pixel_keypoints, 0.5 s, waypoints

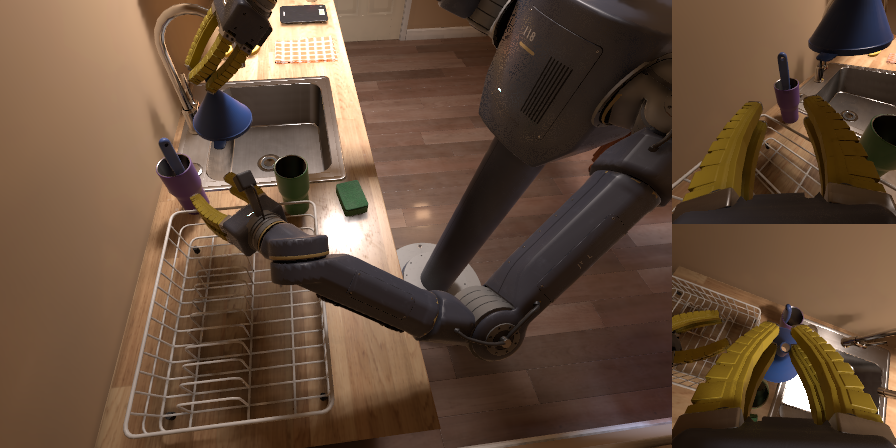R -235 -254 544, -69 55 46, -35 -82 45, 14. L -225 -57 592, -72 -45 52, 68 -59 43, 51. Camera 1596, 1 -56 -83

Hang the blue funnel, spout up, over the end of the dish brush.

R333205463301303468300287464 L448531408419465418388497419
